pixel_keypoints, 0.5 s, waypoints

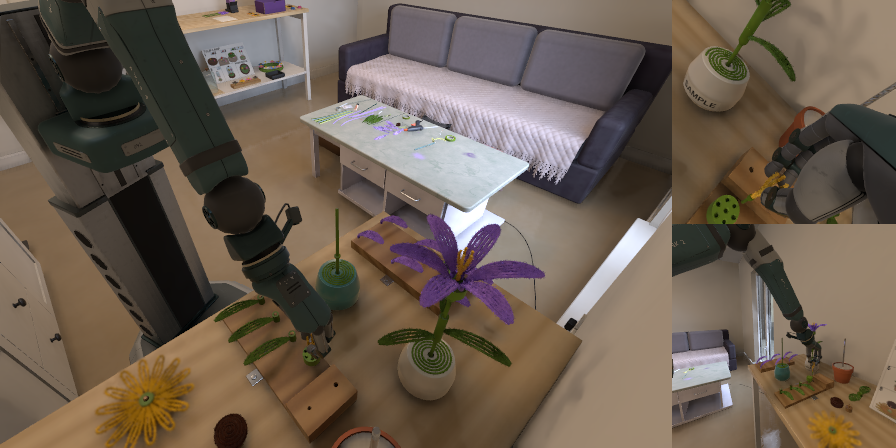R -39 176 529, 1 75 66, 70 47 -54, 7, tips 15 36 124, 24 58 125, 6 58 125. Base. Camera 1443, -1 -75 -66

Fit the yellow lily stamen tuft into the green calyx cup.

R466583533468649524477660533t501505498i499497499m500498499 B500500500
